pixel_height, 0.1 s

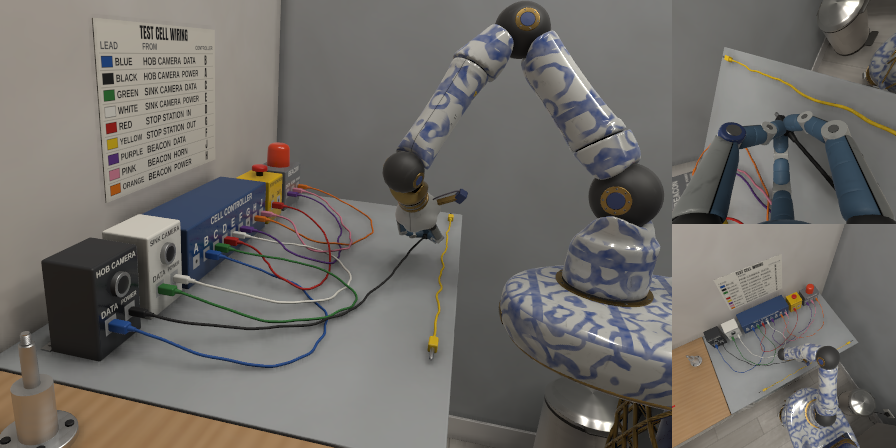R 221 373 1095, 35 67 66, -31 74 -60, 2, tips 0 -6 141, 11 2 143, -10 1 143. Base. Camera 433, 2 32 95, 100 -7 0

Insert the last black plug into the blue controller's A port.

R425231063500500500519t500515491i468489474m532488473 B500500500
